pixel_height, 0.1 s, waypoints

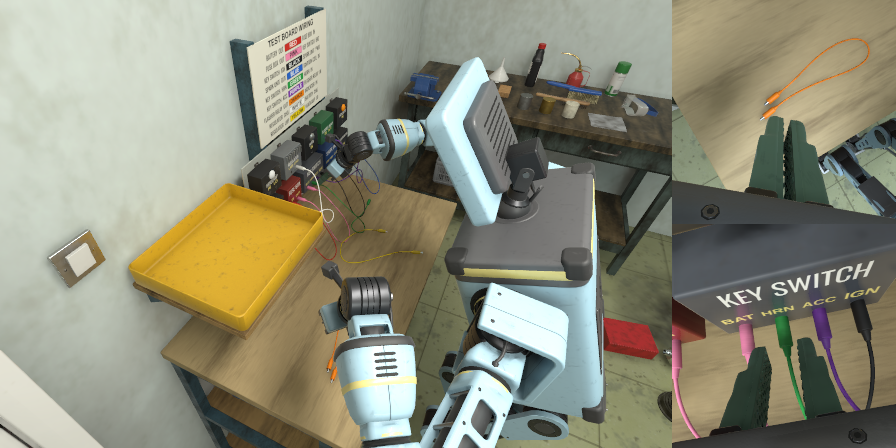R -42 789 1129, -57 78 27, 43 0 90, 22. L 15 705 486, -17 90 41, 92 0 39, 4. Base. Camera 981, 0 66 75, 100 -1 0

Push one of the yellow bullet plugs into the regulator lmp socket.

R334178212500489500509 L340319276499500500503 B500500500
